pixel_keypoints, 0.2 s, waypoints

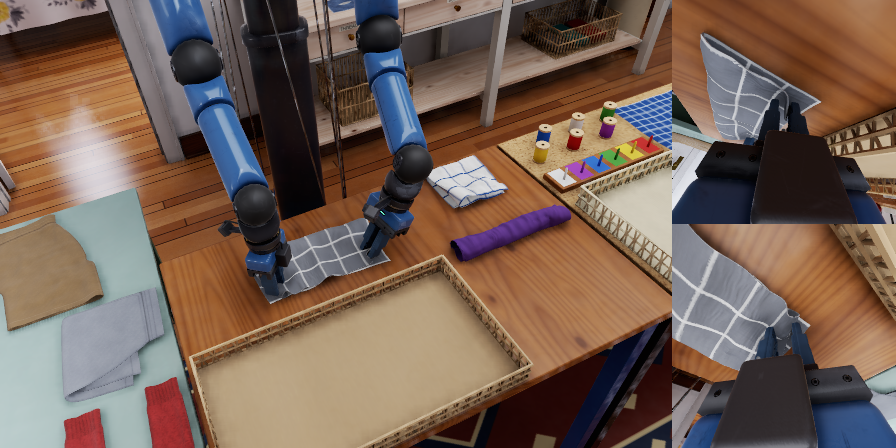R -128 125 1106, 8 71 70, -26 69 -68, 24. L 76 52 1154, -33 75 57, 62 63 -47, 16. Base. Camera 872, -7 -71 -70

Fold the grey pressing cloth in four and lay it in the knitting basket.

R422538479436583483428611479 L569469491553543489540523494 B500500500
